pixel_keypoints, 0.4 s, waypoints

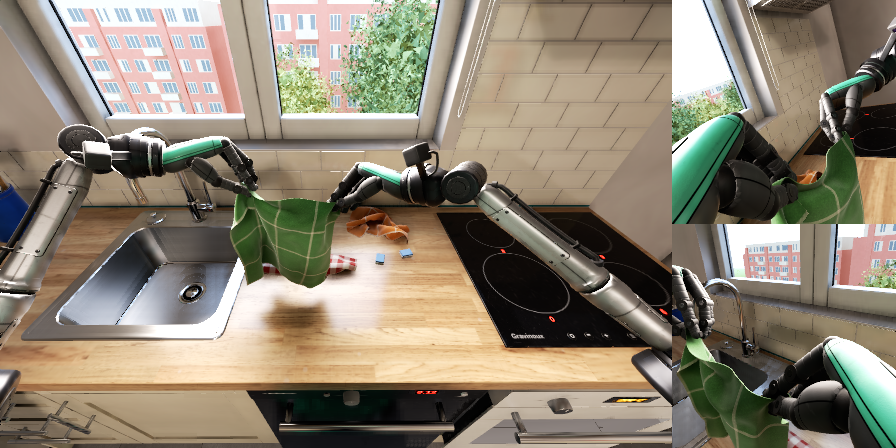R 3 -37 490, -72 57 40, -33 -79 52, 0, tips 17 45 125, 28 51 126, 4 46 125, -13 47 122, -27 49 110. L -158 -69 464, 63 58 51, -62 77 -11, 0, tips 12 -38 125, 17 -50 125, 3 -49 126, -12 -47 122, -28 -48 109. Base. Head 0 39. Camera 733, 0 -77 -63

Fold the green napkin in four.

R552391414504461469502449467t501525489i492485494m501494497r500500500l500500500 L356392555411467532417455538t506474490i503515494m502508496r500500500l500500500 E501500
